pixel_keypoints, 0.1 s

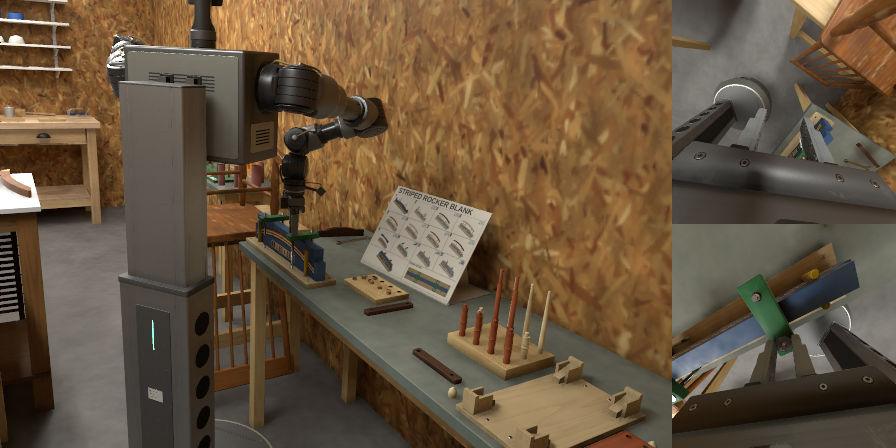R -135 22 1830, -4 96 27, 26 27 -93, 22. L -493 -219 2028, -5 96 27, 66 -17 73, 48. Base. Camera 667, 5 -96 -27

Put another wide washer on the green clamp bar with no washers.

R458454500456505503458512497 L360355500 B500500500
